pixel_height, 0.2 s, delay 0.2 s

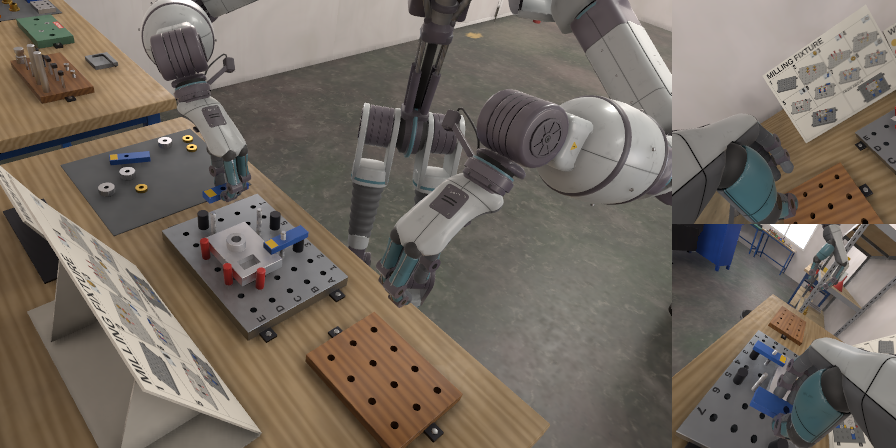R -144 629 832, 0 100 -1, 62 -1 -78, 21, tips 21 38 153, 34 78 155, 9 80 154. L 168 528 515, 0 100 0, 74 0 67, 28, tips 22 -34 153, 34 -82 155, 9 -82 154. Camera 755, 7 64 76, 99 -12 0

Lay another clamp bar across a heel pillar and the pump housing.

R259191128500496499485t503519494i498490497m499493497 L410280226500500500499t500500500i500500500m500500500
